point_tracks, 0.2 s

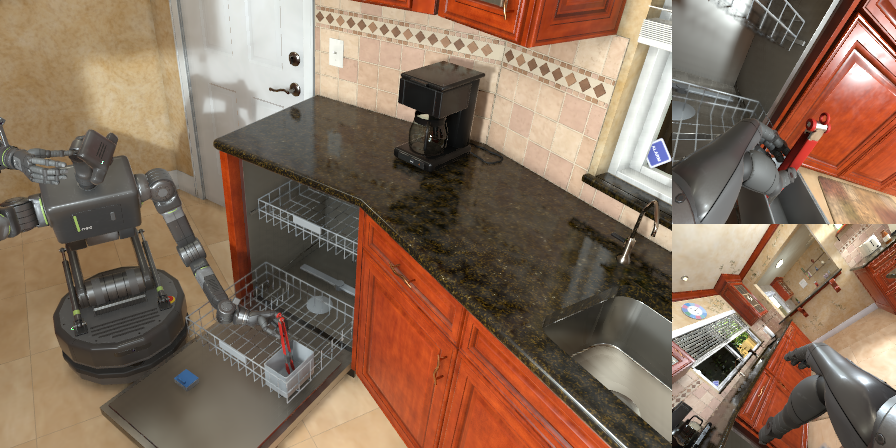R -742 -176 1478, 96 -5 28, 28 43 -86, 96, tips 15 -12 123, 21 106 124, 4 106 125, -13 107 122, -28 104 102. L -199 399 1966, 66 67 -35, -72 43 -54, 15, tips 16 -32 124, 21 -64 126, 5 -62 123, -12 -58 122, -28 -60 109. Camera 1667, 2 -83 -55
0: (15.1, 159.6, 1.444)
1: (67.5, 152.1, 1.528)
2: (60.9, 165.9, 1.428)
3: (0.015, -0.012, 0.123)
4: (0.021, 0.106, 0.124)
5: (0.004, 0.106, 0.125)
6: (-0.013, 0.107, 0.122)
7: (-0.028, 0.104, 0.102)
10: (260.3, 308.7, 2.008)
11: (276.6, 335.1, 1.957)
12: (284.2, 329.8, 1.976)
13: (0.016, -0.032, 0.124)
14: (0.021, -0.064, 0.126)
15: (0.005, -0.062, 0.123)
16: (-0.012, -0.058, 0.122)
17: (-0.028, -0.060, 0.109)

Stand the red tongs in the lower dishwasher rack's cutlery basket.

0: (15.0, 159.7, 1.444)
1: (67.5, 152.3, 1.528)
2: (60.9, 166.1, 1.428)
10: (260.4, 309.4, 2.009)
11: (276.9, 335.6, 1.959)
12: (284.0, 330.7, 1.977)
13: (0.016, -0.034, 0.123)
14: (0.020, -0.063, 0.124)
15: (0.005, -0.063, 0.123)
16: (-0.012, -0.060, 0.122)
17: (-0.028, -0.062, 0.109)
